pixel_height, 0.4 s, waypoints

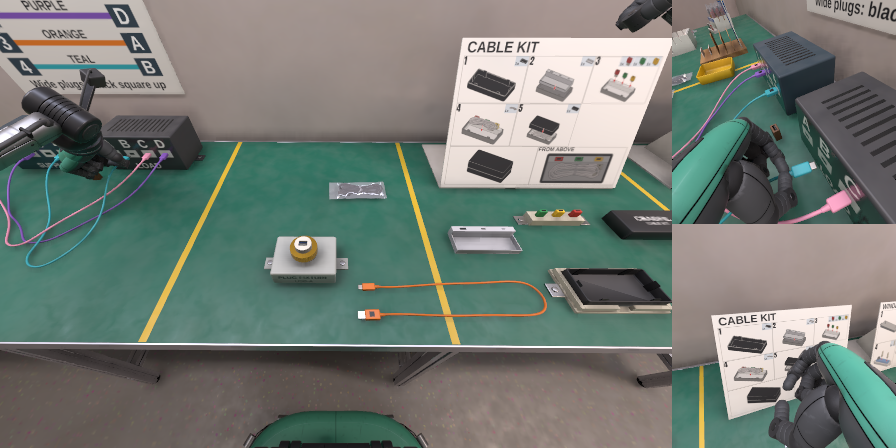R 327 66 353, -33 91 26, 62 0 78, 4, tips 17 33 106, 18 61 108, 7 44 74, -10 40 66, -21 39 60. L -511 342 467, 4 91 42, 100 0 -9, 0, tips 18 -38 107, 19 -50 108, 7 -45 63, -10 -43 56, -22 -42 51. Base. Head 0 35. Camera 387, 0 76 65, 100 0 0

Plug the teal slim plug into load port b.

R614030321500500500501t500499500i500501500m500500500r500500500l500500500 L118166045498501500501t501490494i502509493m500500500r500500500l500500500 B500500500
